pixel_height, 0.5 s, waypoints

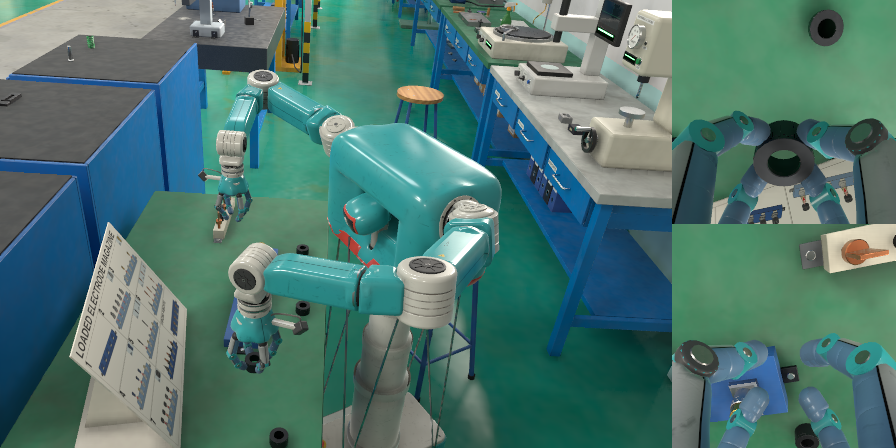R -234 817 1403, 1 100 -1, 83 0 56, 33, tips 0 -23 123, 23 0 123, 0 23 123, -23 0 123. L -102 782 798, 0 100 1, 50 1 -87, 29, tips 0 21 123, 21 0 122, 0 -22 123, -22 0 123. Base. Camera 936, 3 51 86, 100 -7 0

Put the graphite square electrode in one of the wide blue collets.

R219197113500516501500t500500500i500500500m500500500r500500500 L254359155500500500485t500481490i475500486m497527485r527500485 B500500500
